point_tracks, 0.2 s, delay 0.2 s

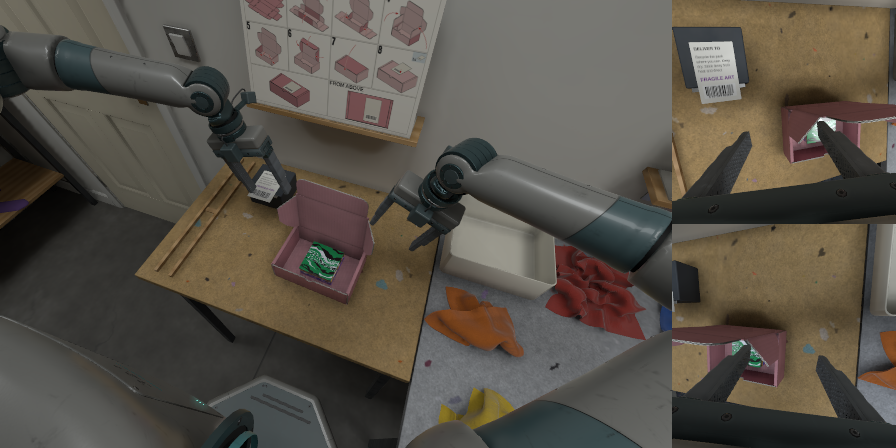R 133 18 698, -26 41 88, 83 55 -2, 95. L -170 -92 771, 28 60 75, 91 7 -40, 95. Base. Camera 791, 1 -58 -82
0: (420.2, 206.7, 0.593)
1: (372.6, 216.9, 0.699)
2: (415.1, 244.9, 0.697)
10: (243.1, 148.7, 0.681)
11: (286.8, 186.8, 0.748)
12: (248.7, 185.8, 0.794)
base: (0.000, 0.000, 0.000)

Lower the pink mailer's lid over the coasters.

0: (418.6, 192.1, 0.639)
1: (371.1, 203.3, 0.742)
2: (407.1, 242.7, 0.718)
10: (261.9, 142.5, 0.722)
11: (303.1, 180.6, 0.782)
12: (257.9, 189.3, 0.808)
